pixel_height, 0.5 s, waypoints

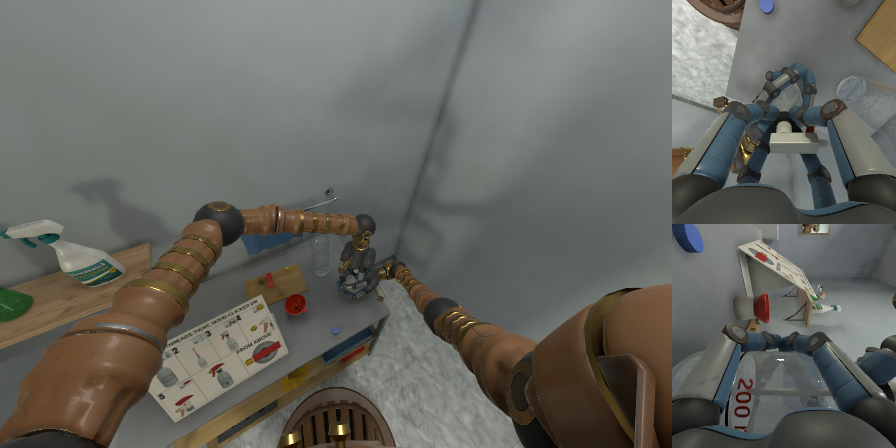R 18 905 468, -95 -2 -30, -20 -71 67, 4, tips 0 -18 174, 5 -4 173, -5 5 173, -20 1 171. L 83 822 487, -2 100 0, -99 -2 -13, 26, tips 0 23 177, 22 0 178, 0 -23 178, -23 0 178. Base. Camera 1038, 0 74 68, 100 0 0

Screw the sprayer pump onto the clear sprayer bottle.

R339284133501500499496t500510495i482504488m505481487r511499495 L355271215500500500485t500483491i474500484m500527484r526500485 B500500500
